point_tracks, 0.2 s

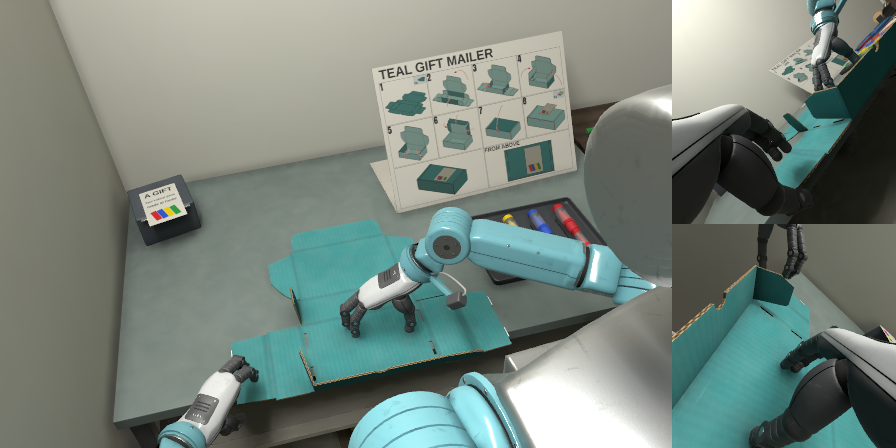R 80 176 992, 7 74 67, -100 5 5, 80, tips 15 2 125, 21 93 126, 4 101 125. L -142 268 900, 24 24 94, -21 96 -19, 48, tips 15 -15 125, 21 -78 126, 4 -78 125. Base. Camera 1666, -7 -74 -67
0: (380.3, 279.2, 0.911)
1: (411.0, 325.1, 0.990)
2: (352.5, 327.8, 0.994)
3: (0.015, 0.002, 0.125)
4: (0.021, 0.093, 0.126)
5: (0.004, 0.101, 0.125)
10: (209.0, 399.9, 0.787)
11: (238.0, 418.6, 0.893)
12: (248.6, 374.1, 0.906)
13: (0.015, -0.015, 0.125)
14: (0.021, -0.078, 0.126)
15: (0.004, -0.078, 0.125)
base: (0.000, 0.000, 0.000)

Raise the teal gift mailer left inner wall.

0: (382.8, 288.0, 0.926)
1: (416.4, 332.1, 1.003)
2: (356.3, 336.0, 1.010)
3: (0.015, -0.001, 0.125)
4: (0.021, 0.095, 0.126)
5: (0.004, 0.100, 0.126)
10: (210.7, 401.6, 0.802)
11: (239.0, 418.2, 0.910)
12: (248.4, 374.2, 0.922)
